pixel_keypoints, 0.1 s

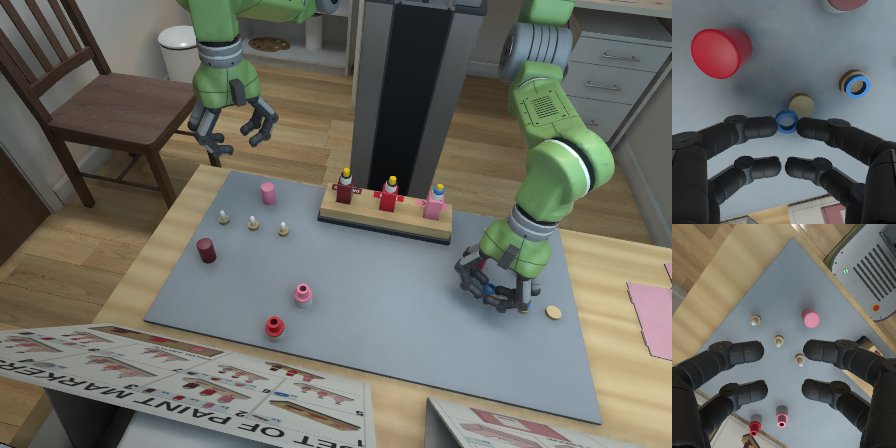R -166 -134 653, -5 65 76, 84 -39 39, 29, tips 19 -22 130, 18 23 131, -18 22 130, -18 -22 130. L 245 117 636, -15 75 65, 77 50 -39, 13, tips 18 16 131, 18 -13 130, -18 -9 129, -18 9 129. Base. Camera 1326, 4 -65 -76

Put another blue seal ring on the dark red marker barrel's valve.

R390281501388388500415374500t500500500i500501500m500500500r500500500 L652489509628575512617565504t500497498i500503498m500500500r500500500 B500500500
